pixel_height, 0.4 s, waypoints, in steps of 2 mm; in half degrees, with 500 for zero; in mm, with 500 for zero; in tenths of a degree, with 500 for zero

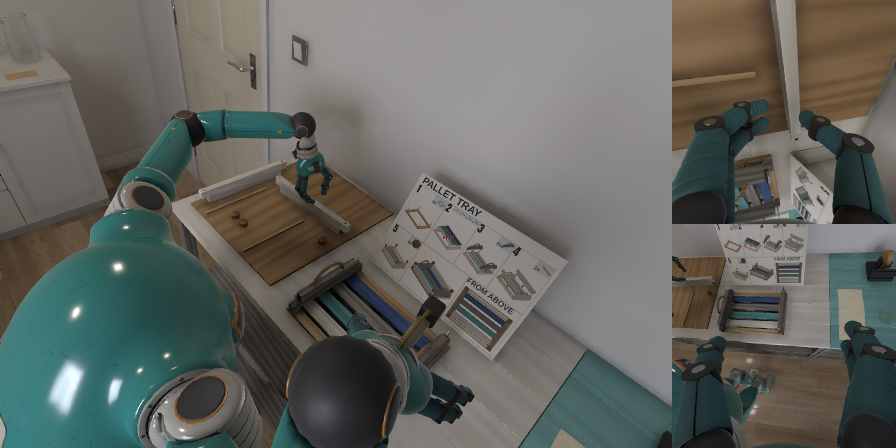R 127 425 251, 41 73 54, 76 6 -65, 126, tips 0 -75 146, 12 74 147, -12 74 147. L 15 744 983, 23 97 2, 79 -19 58, 32, tips 0 25 145, 12 -24 147, -12 -24 147. Base. Camera 1683, 7 66 75, 99 -10 0

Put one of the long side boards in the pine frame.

R405359629 L307191453475482508501t500500500i500500500m500500500 B500500500
